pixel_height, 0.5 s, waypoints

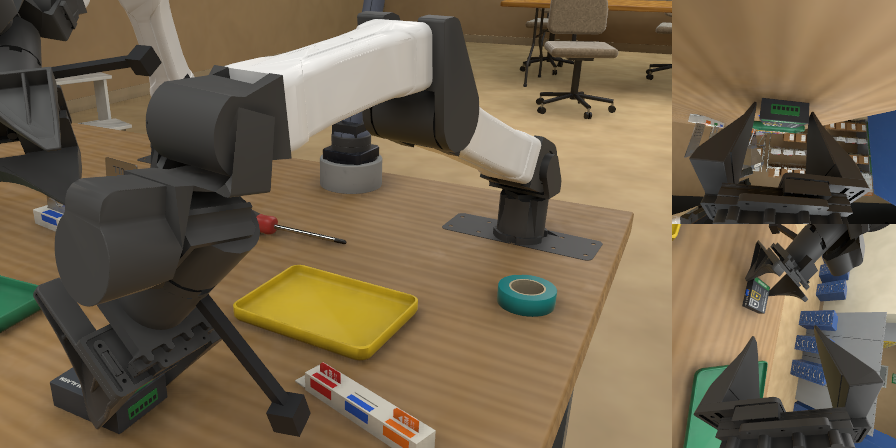R -246 182 581, 27 53 -81, 8 -85 -53, 75. L -163 333 455, -60 74 32, -52 -6 -85, 69. Camera 350, 0 37 93, 100 0 0

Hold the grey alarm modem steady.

R063169168500500500500 L132385025499500501506
